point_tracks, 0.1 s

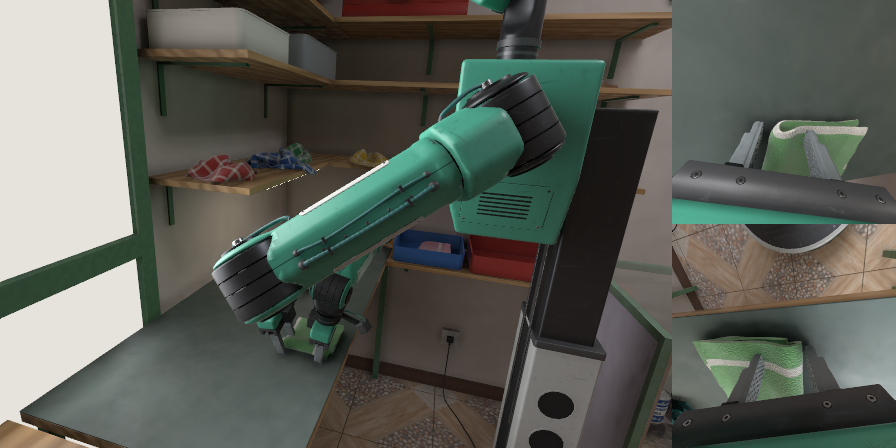R -34 312 936, -12 81 57, -28 52 -80, 50. L -130 300 964, 19 86 48, 28 -51 81, 50. Base. Camera 1387, 5 -96 -28
0: (326.8, 315.0, 0.868)
1: (325.9, 336.4, 0.964)
2: (317.2, 358.3, 0.908)
10: (272.7, 303.6, 0.907)
11: (290.0, 328.6, 0.992)
12: (279.6, 349.2, 0.936)
base: (0.000, 0.000, 0.000)

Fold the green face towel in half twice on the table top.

0: (326.8, 315.8, 0.870)
1: (326.0, 337.1, 0.966)
2: (317.3, 359.0, 0.910)
10: (273.1, 304.6, 0.908)
11: (290.4, 329.4, 0.994)
12: (280.0, 350.1, 0.937)
